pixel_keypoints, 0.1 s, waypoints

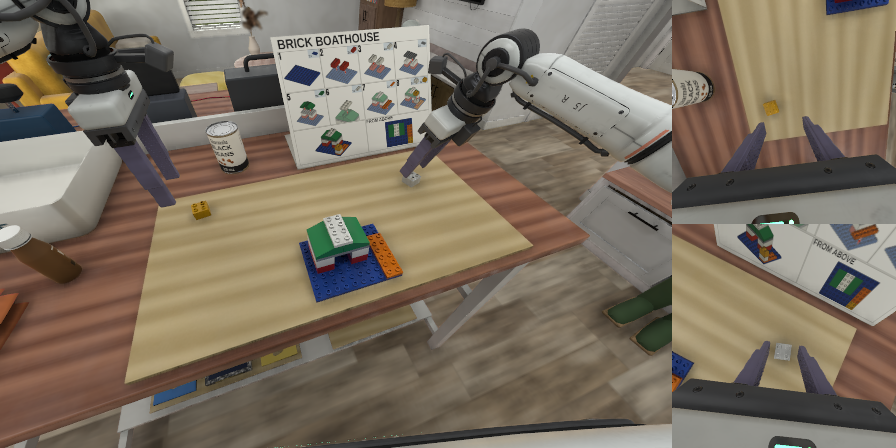R 187 -138 587, -23 39 89, 79 -46 41, 52. L -303 -70 446, 0 67 75, 32 71 -63, 69. Base. Camera 404, 0 -66 -75

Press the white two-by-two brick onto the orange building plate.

R608362510 L291343500329465500335420500 B499500500
